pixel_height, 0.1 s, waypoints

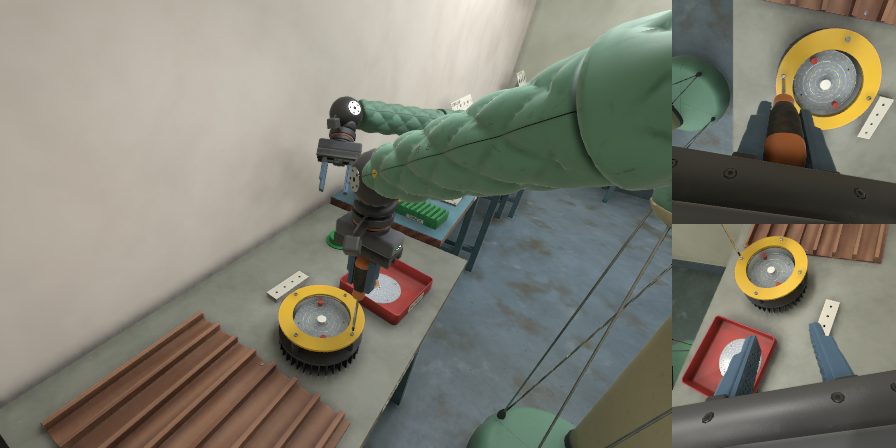R 31 394 792, -9 70 -70, -99 0 13, 50. L 86 426 486, 0 100 0, -79 0 62, 27. Base. Camera 658, 5 53 84, 100 -9 0

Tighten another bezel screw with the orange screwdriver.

R333187264500500499500 L360281232500437500474 B500500500
